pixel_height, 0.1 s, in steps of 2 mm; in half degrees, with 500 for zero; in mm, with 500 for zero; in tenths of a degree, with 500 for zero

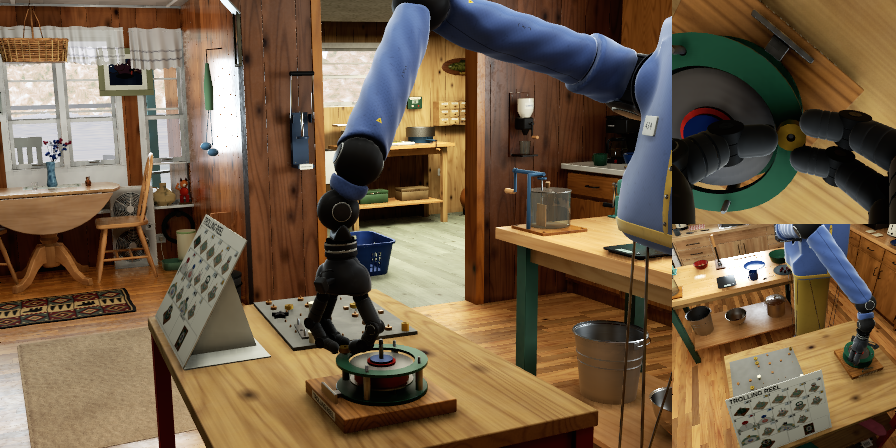R 9 463 1337, 4 100 -3, -82 5 57, 12, tips 0 -16 159, 15 21 161, -15 16 160. Base. Camera 1396, 0 17 99, 100 3 0

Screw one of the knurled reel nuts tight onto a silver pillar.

R347349466500485500499t500500498i500496498m500499498 B500500500
